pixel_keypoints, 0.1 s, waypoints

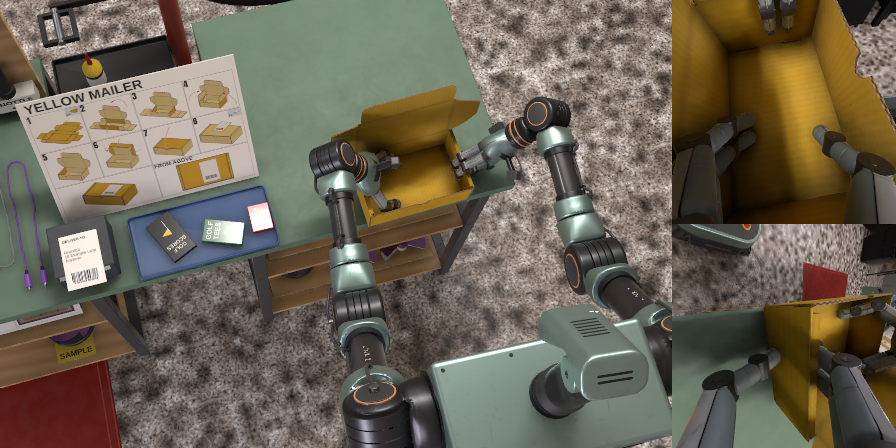R 273 -113 1868, -62 43 66, -73 0 -68, 7, tips 0 -12 144, 12 12 146, -12 12 146. L 123 -85 1864, 55 16 82, 9 96 -25, 63, tips 0 41 145, 12 -39 146, -12 -40 146. Base. Camera 2583, 4 -34 -94

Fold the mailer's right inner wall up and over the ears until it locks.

R667377499628419497622419500t500517492i500484493m500484493 L527429505558475505553415505t500508501i500500500m500501500 B500500500
